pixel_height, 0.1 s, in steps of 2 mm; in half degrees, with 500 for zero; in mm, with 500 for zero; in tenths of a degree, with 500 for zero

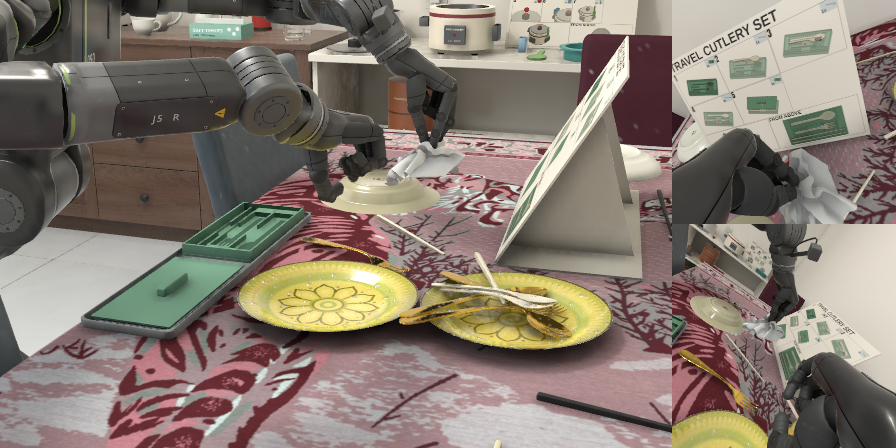R 13 310 1046, 22 94 27, 59 -34 73, 7, tips 18 31 106, 18 63 108, 7 43 74, -10 40 66, -21 39 59. L 138 309 1307, -3 98 -18, -100 -4 -7, 0, tips 15 -40 125, 24 -50 126, 3 -46 125, -10 -43 56, -22 -42 51. Base. Camera 1197, 0 32 95, 100 1 0

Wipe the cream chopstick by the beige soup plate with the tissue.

R349189444500500500501t500499501i500500500m500500499r500500499l500500500 L431161433511484500500t502480492i497509497m502507496r500500500l501500499 B500500500
